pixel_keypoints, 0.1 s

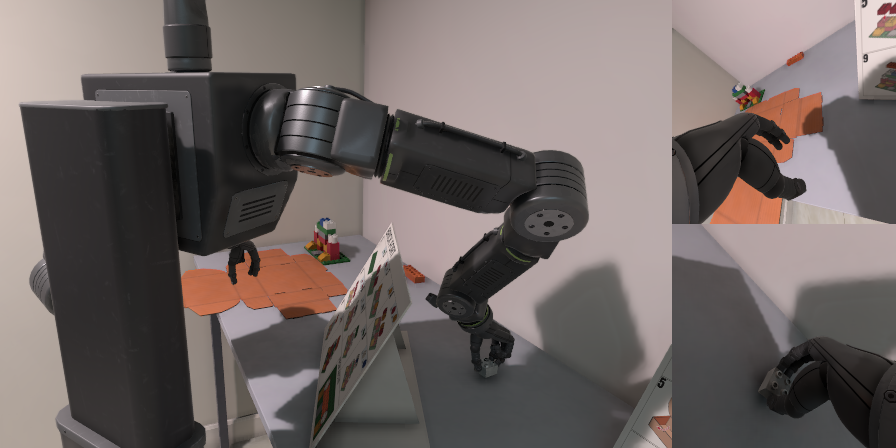R 298 275 1015, 0 96 27, 88 -13 46, 27, tips 12 19 104, 20 58 105, 6 59 105, -8 34 54, -18 33 48. L -214 119 1191, 0 96 27, -54 23 -81, 49, tips 13 -8 104, 20 -70 106, 5 -70 105, -8 -34 55, -18 -33 50. Base. Camera 570, 0 -96 -27

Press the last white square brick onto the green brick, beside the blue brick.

R654584508644669513656665504t501515497i499491498m499494498r500500498l500500499 L405501500396583497418567502t500500500i499500500m500500500l500500500 B500500500
